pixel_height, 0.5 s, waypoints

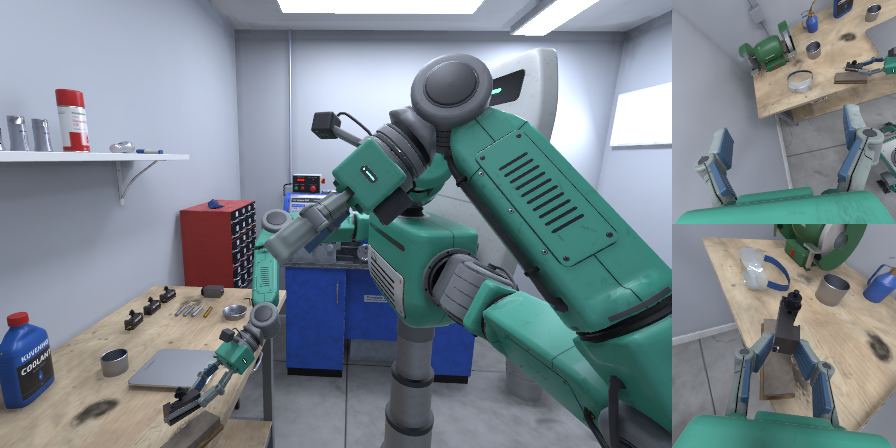R -291 521 633, -54 47 -70, -79 0 61, 28. L -45 96 329, -73 68 -7, 10 21 97, 116. Base. Camera 630, 0 20 98, 100 -2 0

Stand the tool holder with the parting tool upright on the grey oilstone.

R201403089499493501473 L290250535500500500500 B500500500
